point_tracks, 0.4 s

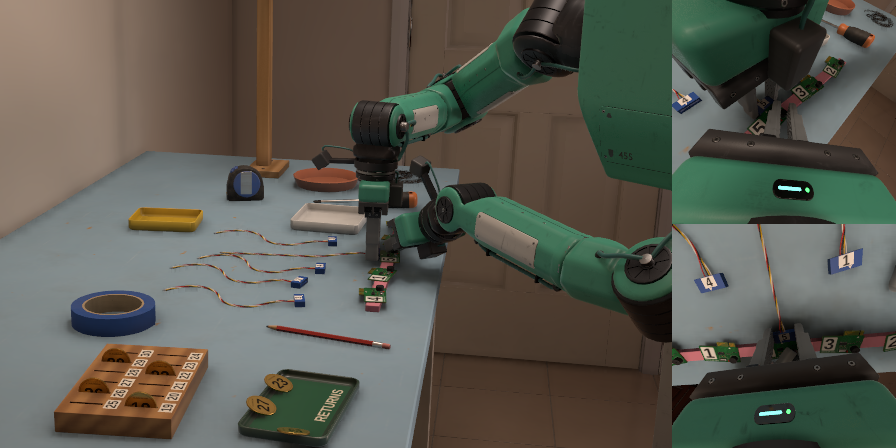R 60 42 1698, -3 96 27, 8 -26 96, 31. L 99 33 1697, -45 27 85, 86 -11 49, 10. Camera 1338, 3 -96 -27
0: (374.5, 177.1, 1.666)
1: (370.8, 253.0, 1.673)
2: (372.3, 244.0, 1.722)
10: (434.2, 223.1, 1.595)
11: (402.9, 241.8, 1.705)
12: (387.5, 244.1, 1.690)

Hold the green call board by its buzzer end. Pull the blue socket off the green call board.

0: (368.3, 177.3, 1.666)
1: (365.0, 252.3, 1.678)
2: (366.3, 245.0, 1.718)
10: (434.0, 223.4, 1.595)
11: (400.0, 242.5, 1.702)
12: (389.9, 243.9, 1.692)
